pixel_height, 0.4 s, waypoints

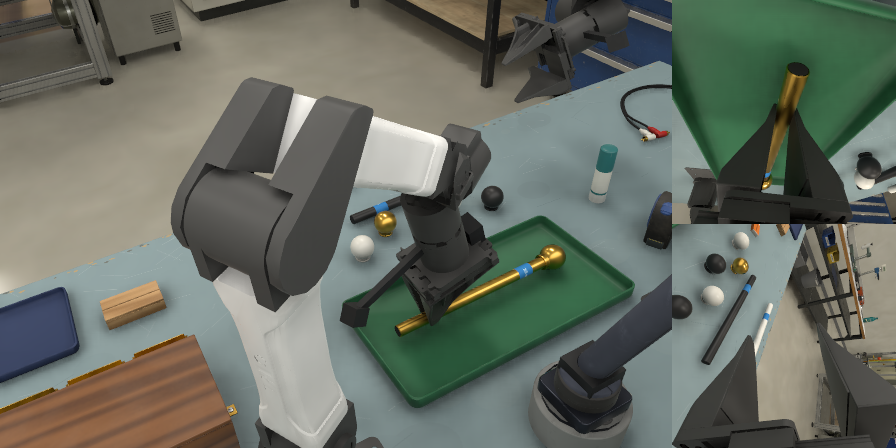R 238 425 832, -91 33 -26, -37 -92 12, 60. L 77 584 523, 24 96 16, -46 -3 88, 15. Camera 614, -4 63 77, 100 7 0

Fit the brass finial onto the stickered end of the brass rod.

R515079190500500500500 L431315019502500498490
